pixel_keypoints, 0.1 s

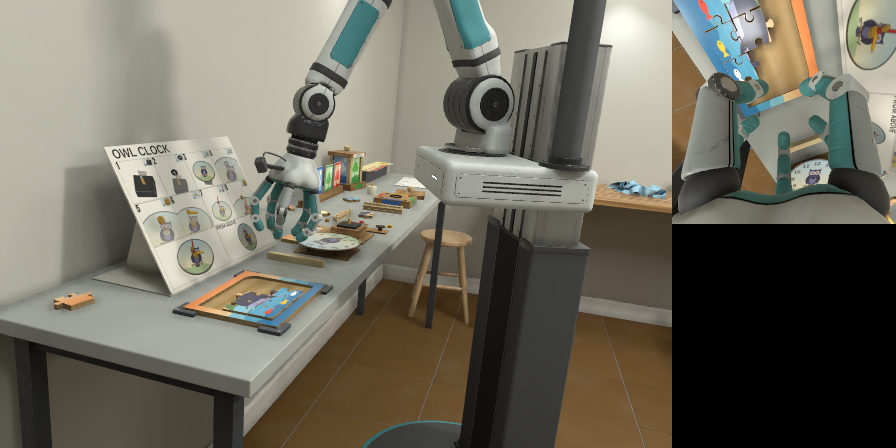R -108 9 1088, -26 95 15, 4 -14 99, 68, tips 0 -42 147, 40 -13 147, 25 34 147, -25 34 147, -40 -13 147. Base. Camera 388, 6 -97 -23

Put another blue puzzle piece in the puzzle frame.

R468415542454505545455491546t500500500i499500500m500499500r500500500l500500500 B500500500
